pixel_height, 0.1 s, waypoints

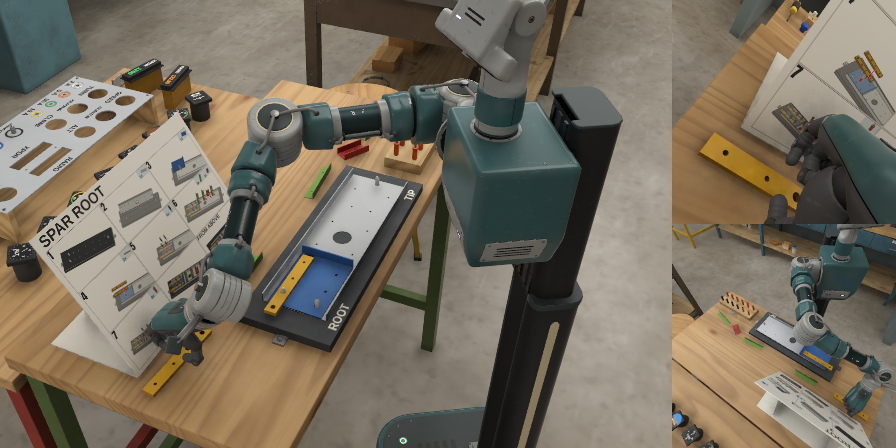R -283 996 827, -3 100 2, -87 -4 49, 18, tips 17 24 107, 17 70 108, 6 44 74, -10 40 66, -22 40 59. Base. Camera 1013, 0 64 77, 100 0 0

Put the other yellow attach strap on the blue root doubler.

R178361000500499500500t500499500i500500500m500500500r500500500l500500500 B500500500
